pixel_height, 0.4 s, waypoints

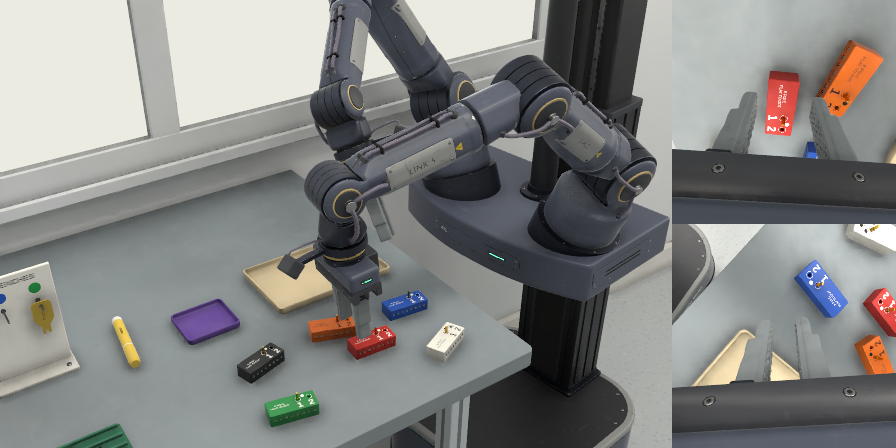R 64 685 1146, 34 87 -36, -19 -31 -93, 18. L 7 721 954, 9 99 5, -49 0 87, 44. Camera 784, -1 50 86, 100 3 0

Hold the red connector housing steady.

R385231099 L356342019500501500500
